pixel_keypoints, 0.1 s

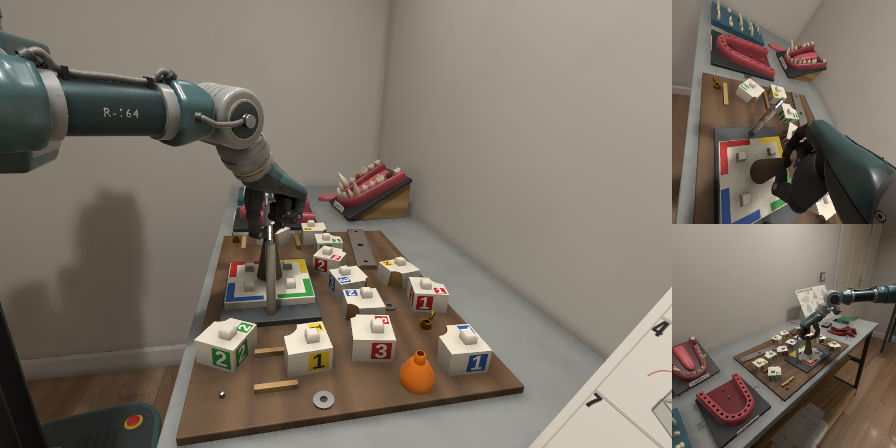R -108 22 572, -5 94 33, 47 -27 84, 5, tips 18 32 107, 19 59 108, 6 45 63, -10 42 56, -22 42 51. Camera 1151, 5 -94 -34

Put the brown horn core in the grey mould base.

R434417504431526508438520500t501511494i502489494m500500500r500500500l500500500
